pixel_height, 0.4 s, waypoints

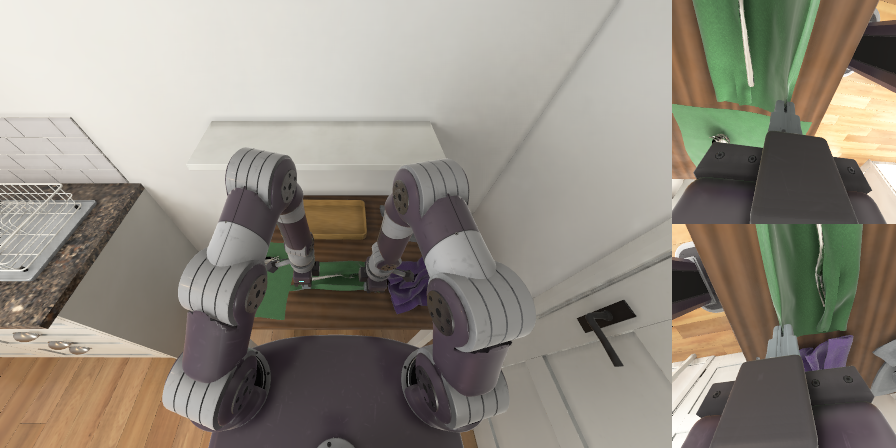R 106 750 326, -9 99 6, -1 -6 100, 2. L -95 748 333, 0 100 -6, -1 -6 -100, 2. Base. Head 0 52. Camera 834, 0 79 61, 100 0 0

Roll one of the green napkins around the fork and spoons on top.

R368281093515500501501 L306278095500500500501 B500500500
